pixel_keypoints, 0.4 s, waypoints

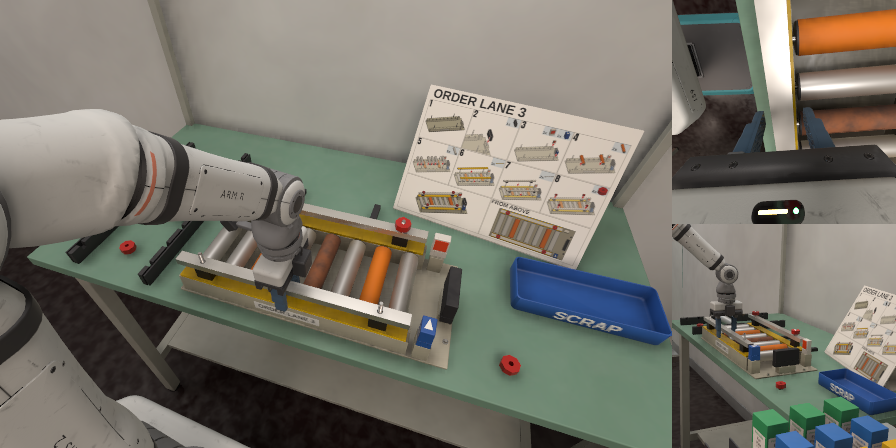R -87 121 651, -1 71 70, 31 -67 68, 47. Base. Camera 616, 1 -71 -71

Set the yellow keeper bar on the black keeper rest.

R445540515 B500500500
